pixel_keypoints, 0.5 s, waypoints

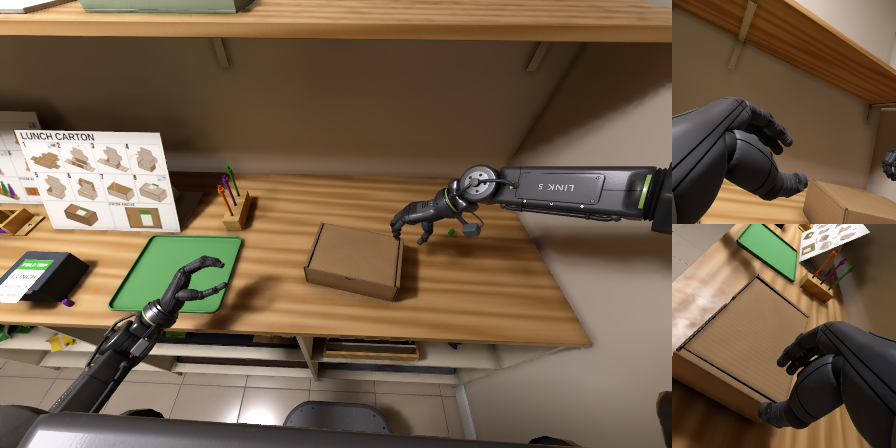R 177 34 600, -1 68 73, -95 -24 20, 40, tips 13 13 104, 18 66 105, 3 66 105, -11 66 102, -23 68 92. L -250 111 533, 93 -14 34, 17 98 -5, 30, tips 13 -18 105, 17 -61 105, 3 -61 105, -10 -61 102, -23 -63 92. Base. Head 3 50. Camera 632, 0 -64 -77

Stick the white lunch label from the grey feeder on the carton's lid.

R585464500582523502560515499t500500500i501500500m501501500r500500500l500500500 L216674376302622475284589437t500500500i500500500m500500500r500500500l500500500 B500500500
